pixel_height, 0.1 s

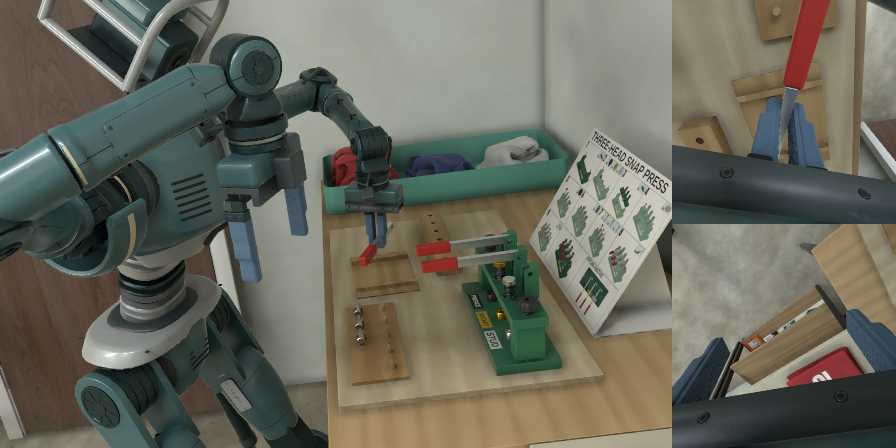R -109 325 727, 0 100 0, 38 0 92, 110. L 13 596 1305, -3 100 0, -93 -2 37, 10. Base. Camera 735, -5 39 92, 99 12 0

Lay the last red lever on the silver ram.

R275246410 L387236166499523502490 B500500500
